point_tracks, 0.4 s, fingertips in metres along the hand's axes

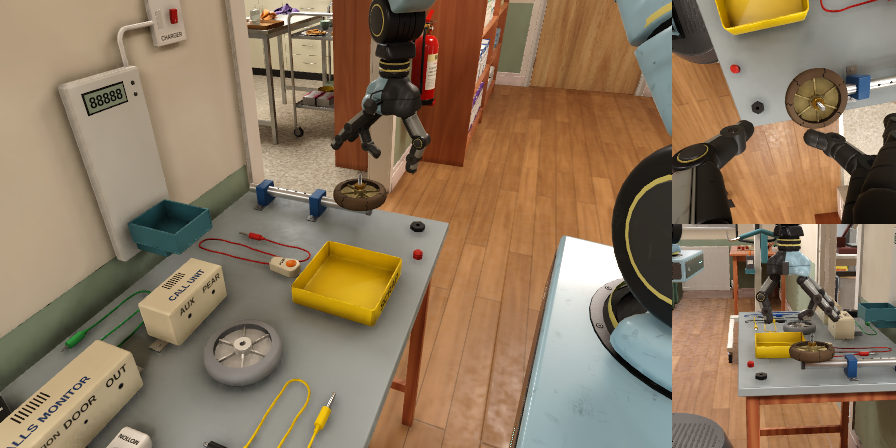R 118 -145 961, 2 85 53, -80 -30 52, 65, tips 0 -53 176, 30 125 157, 0 35 164, -30 125 157. Camera 563, -2 -85 -53
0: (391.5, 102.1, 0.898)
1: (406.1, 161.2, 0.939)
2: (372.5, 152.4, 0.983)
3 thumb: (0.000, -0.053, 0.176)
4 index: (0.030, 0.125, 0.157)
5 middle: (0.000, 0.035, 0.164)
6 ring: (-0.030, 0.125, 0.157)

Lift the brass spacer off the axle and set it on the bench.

0: (379.0, 101.6, 0.906)
1: (381.6, 161.2, 0.944)
2: (373.0, 150.4, 0.995)
3 thumb: (0.000, -0.036, 0.158)
4 index: (0.030, 0.125, 0.156)
5 middle: (0.000, 0.027, 0.160)
